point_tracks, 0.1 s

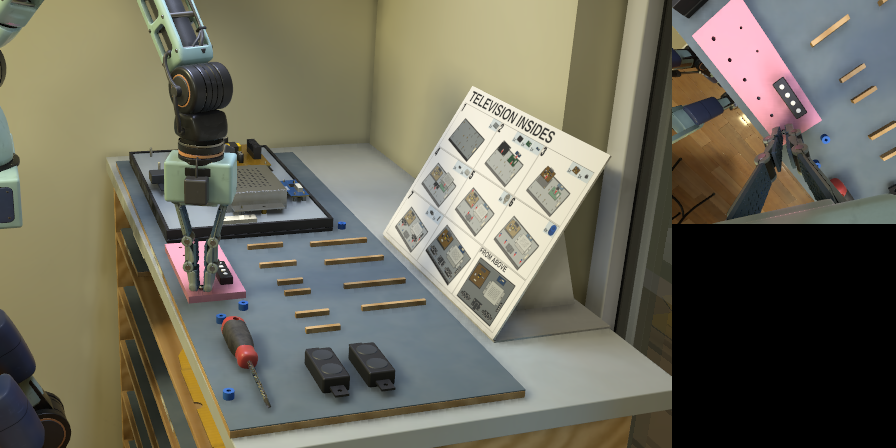R -196 76 1485, -4 94 35, 100 5 -1, 8. Base. Camera 644, 4 -94 -35
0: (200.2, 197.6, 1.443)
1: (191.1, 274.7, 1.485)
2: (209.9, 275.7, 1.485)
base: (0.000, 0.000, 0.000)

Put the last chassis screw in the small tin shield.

0: (200.7, 184.3, 1.436)
1: (192.4, 262.2, 1.478)
2: (209.9, 263.0, 1.478)
